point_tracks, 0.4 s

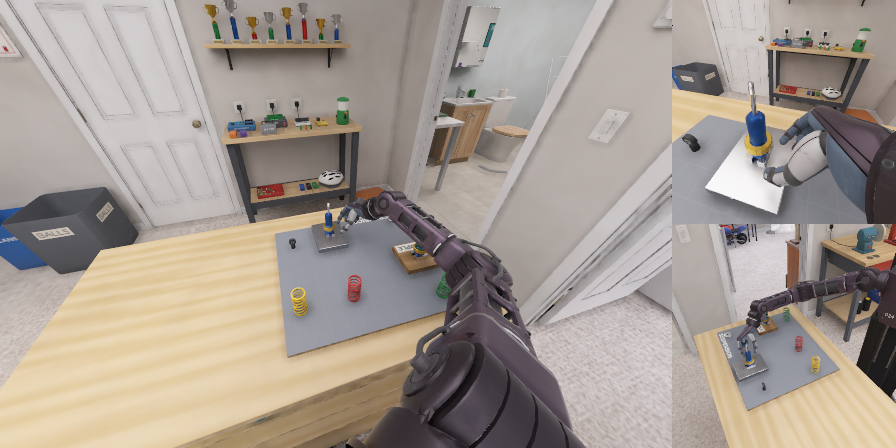R 16 3 737, -59 70 40, -20 -61 77, 24, tips 13 12 105, 13 60 105, 5 37 62, -8 33 56, -18 33 50. Base. Head -42 38. Camera 527, 0 -79 -62
0: (363.1, 196.6, 0.688)
1: (341.2, 228.0, 0.720)
2: (338.3, 219.8, 0.754)
3: (0.013, 0.012, 0.105)
4: (0.013, 0.060, 0.105)
5: (0.005, 0.037, 0.062)
6: (-0.008, 0.033, 0.056)
7: (-0.018, 0.033, 0.050)
base: (0.000, 0.000, 0.000)
head: (-0.732, 0.667)

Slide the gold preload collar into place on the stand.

0: (354.7, 191.4, 0.716)
1: (334.2, 222.3, 0.747)
2: (331.5, 214.1, 0.783)
3: (0.014, 0.012, 0.105)
4: (0.013, 0.067, 0.105)
